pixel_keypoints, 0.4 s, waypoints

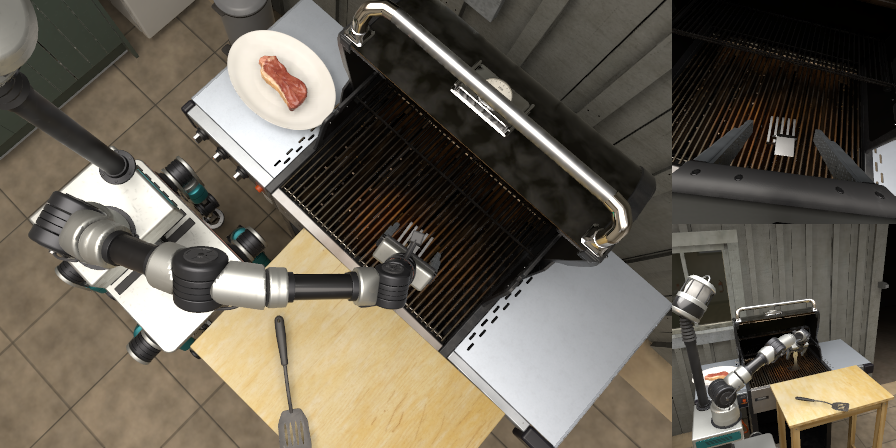R 193 47 1159, 33 -26 91, 80 60 -11, 112. Camera 1248, 1 -20 -98

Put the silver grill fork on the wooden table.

R568551501563510499593543502
